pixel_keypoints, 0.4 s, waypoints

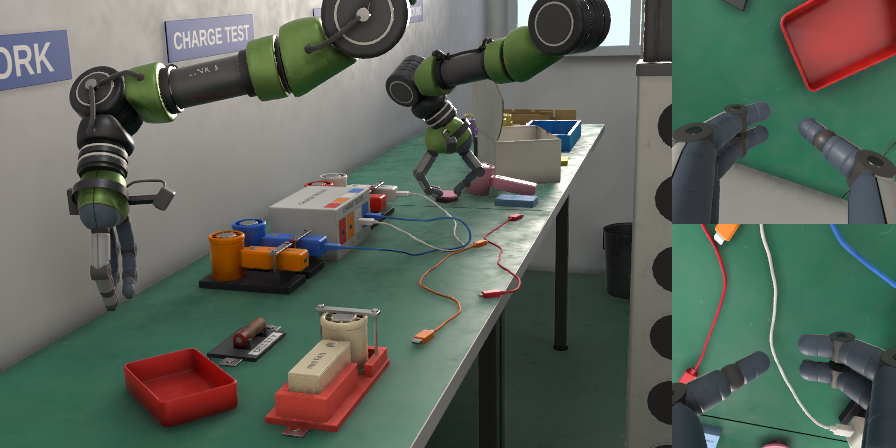R 216 -54 1775, 3 97 26, -100 4 -4, 22, tips 0 -20 129, 12 19 130, -12 19 130. L -275 84 1141, 6 97 25, -1 25 -97, 24, tips 0 21 146, 12 -20 146, -12 -21 147. Base. Camera 1263, -5 -97 -24

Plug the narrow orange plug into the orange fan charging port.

R629372466638468462615464475t500500500i500500500m500500500 L268459500275608498284589502t500499500i500500501m500500500 B500500500
